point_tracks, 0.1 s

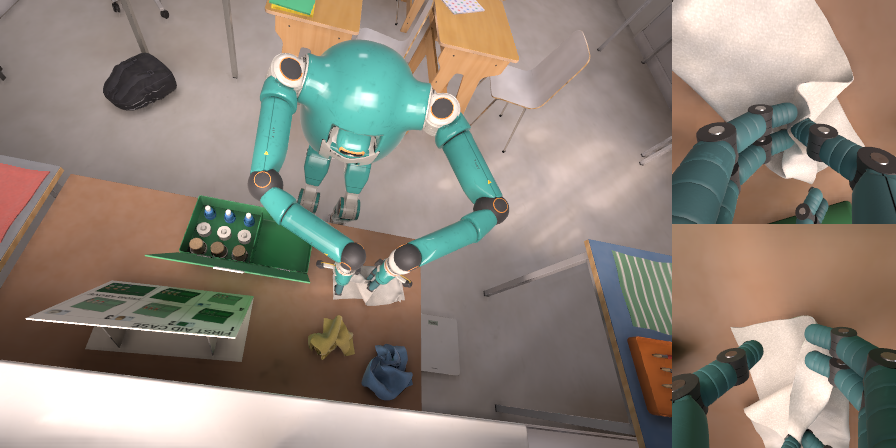R 6 181 1011, -15 41 90, 11 -89 43, 31, tips 0 -25 145, 12 24 147, -12 24 146. L 123 186 1028, -29 41 86, -53 68 -50, 0, tips 0 14 144, 12 2 145, -12 2 145. Base. Camera 1028, 18 -43 -89
0: (343.4, 267.9, 0.903)
1: (336.1, 286.1, 1.000)
2: (337.8, 270.8, 1.022)
3: (0.000, -0.025, 0.145)
4: (0.012, 0.024, 0.147)
5: (-0.012, 0.024, 0.146)
10: (387.7, 268.7, 0.924)
11: (370.5, 281.4, 1.023)
12: (373.4, 276.7, 1.033)
13: (0.000, 0.014, 0.144)
14: (0.012, 0.002, 0.145)
15: (-0.012, 0.002, 0.145)
base: (0.000, 0.000, 0.000)

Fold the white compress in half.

0: (347.1, 274.6, 0.903)
1: (339.2, 292.3, 0.999)
2: (339.3, 276.7, 1.021)
10: (391.0, 266.3, 0.929)
11: (372.9, 279.5, 1.026)
12: (375.3, 274.5, 1.036)
13: (0.000, 0.002, 0.138)
14: (0.012, 0.010, 0.141)
15: (-0.012, 0.010, 0.140)
